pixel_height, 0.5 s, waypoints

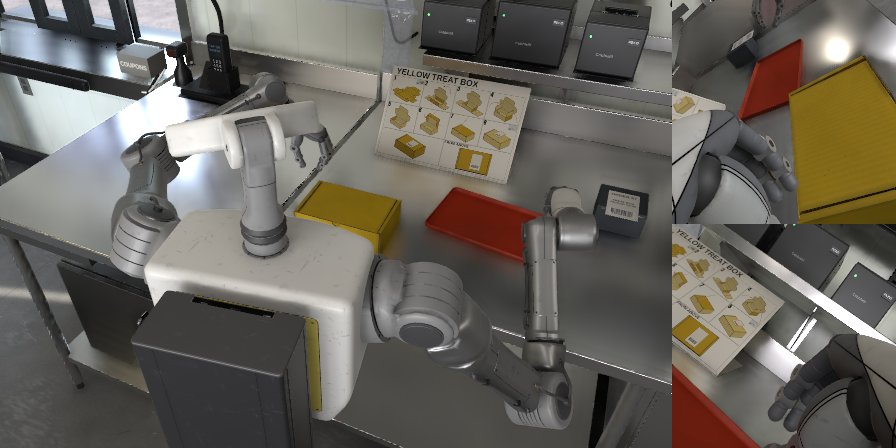R 508 858 1107, 11 84 54, 20 -55 81, 19, tips 16 33 134, 25 68 136, 6 68 135, -11 69 131. L -77 830 1308, 0 100 0, -99 0 12, 30, tips 15 -28 134, 25 -74 135, 6 -73 135, -11 -75 131. Base. Camera 973, -1 62 78, 100 1 0

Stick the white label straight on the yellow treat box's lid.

R620226080546523482499t500500500i500500500 L311163143500500500499t500500500i500500500m500500500 B500500500
